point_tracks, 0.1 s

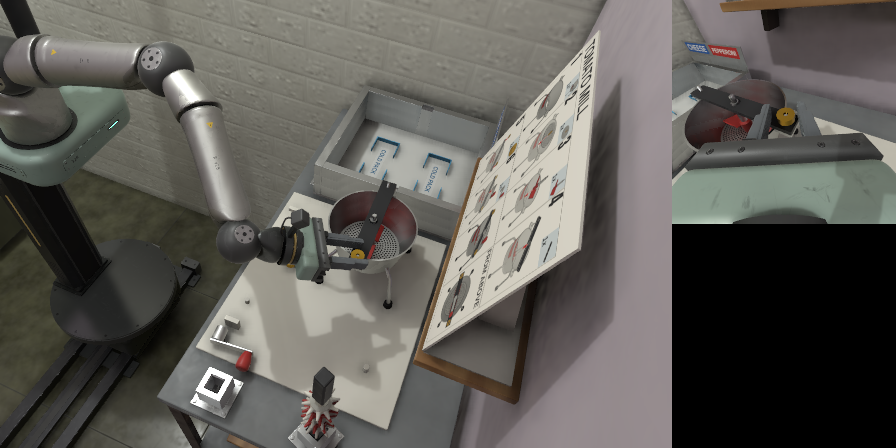R 42 55 907, 92 12 37, 15 78 -61, 37. Base. Camera 918, 7 -63 -78
0: (296.4, 246.1, 0.862)
1: (354.7, 240.3, 0.924)
2: (360.1, 265.2, 0.890)
base: (0.000, 0.000, 0.000)

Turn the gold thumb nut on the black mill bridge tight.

0: (298.0, 244.3, 0.847)
1: (352.2, 240.0, 0.923)
2: (359.4, 264.7, 0.889)
